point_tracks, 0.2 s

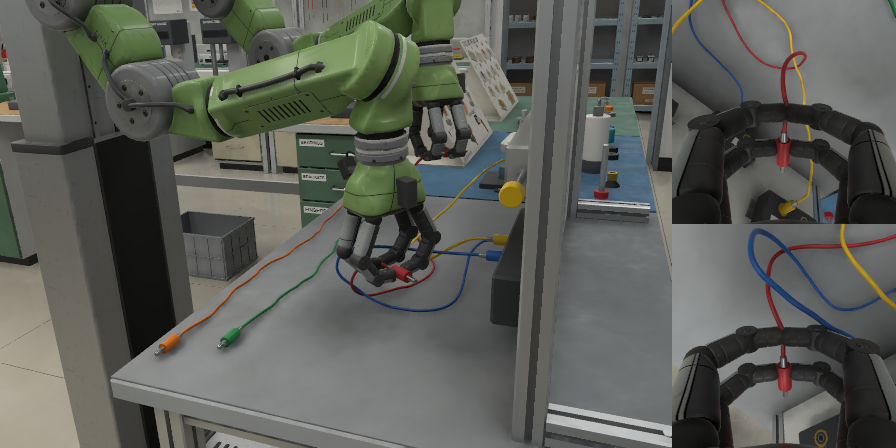R 65 64 752, 9 93 36, 84 -26 47, 0, tips 19 -6 129, 18 4 128, -18 11 128, -18 -12 128. L 164 -99 979, 9 98 20, -27 -17 95, 0, tips 18 6 129, 18 -4 129, -18 -11 128, -18 11 128. Base. Camera 395, -5 -94 -33
0: (382.8, 181.9, 0.708)
1: (381.8, 278.0, 0.747)
2: (394.9, 273.0, 0.757)
3: (0.019, -0.006, 0.129)
4: (0.018, 0.004, 0.128)
5: (-0.018, 0.011, 0.128)
6: (-0.018, -0.012, 0.128)
10: (433.8, 83.8, 0.955)
11: (435.3, 160.5, 0.989)
12: (440.7, 161.4, 0.970)
13: (0.018, 0.006, 0.129)
14: (0.018, -0.004, 0.129)
15: (-0.018, -0.011, 0.128)
16: (-0.018, 0.011, 0.128)
base: (0.000, 0.000, 0.000)

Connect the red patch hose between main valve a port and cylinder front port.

0: (390.0, 174.6, 0.710)
1: (389.6, 271.0, 0.748)
2: (401.0, 265.2, 0.760)
3: (0.019, 0.010, 0.117)
4: (0.018, -0.021, 0.108)
5: (-0.018, -0.015, 0.110)
6: (-0.018, 0.015, 0.109)
10: (429.3, 78.4, 0.917)
11: (430.9, 158.8, 0.946)
12: (434.4, 159.5, 0.927)
13: (0.018, -0.010, 0.116)
14: (0.018, 0.020, 0.107)
15: (-0.018, 0.015, 0.110)
16: (-0.018, -0.014, 0.110)
